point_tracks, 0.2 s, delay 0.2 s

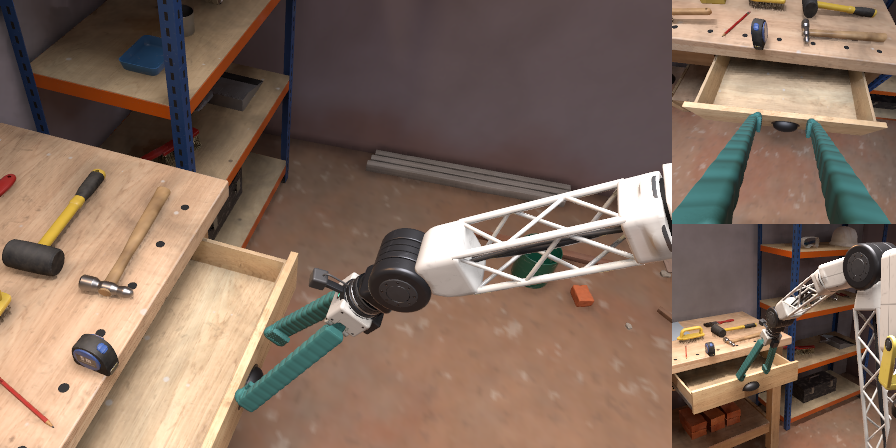R -132 260 1200, -56 48 68, 28 -66 70, 118. Camera 1899, 9 -71 -70
0: (297.3, 341.2, 1.118)
1: (249.3, 395.7, 1.151)
2: (276.4, 334.9, 1.248)

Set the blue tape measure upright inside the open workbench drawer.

0: (257.5, 322.0, 1.054)
1: (207.0, 379.0, 1.089)
2: (241.3, 317.1, 1.185)
